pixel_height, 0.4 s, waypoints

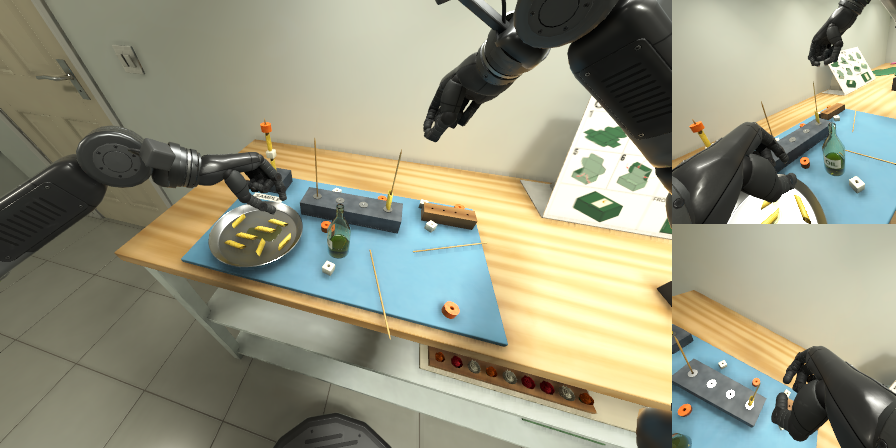R 166 167 398, -26 97 5, 22 1 97, 6, tips 18 32 107, 18 62 108, 6 44 74, -10 40 66, -21 39 60. L -111 274 339, 54 84 -3, -53 31 -79, 8, tips 15 -30 124, 15 -63 125, 6 -43 74, -10 -40 66, -21 -39 60. Base. Head -8 35. Camera 407, 2 70 71, 100 -2 0

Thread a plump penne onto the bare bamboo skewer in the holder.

R425136240500500500501t500500500i500500500m500500500r500500500l500500500 L249214089492471543501t500500500i500499500m500500500r500500500l500500500 B500500500
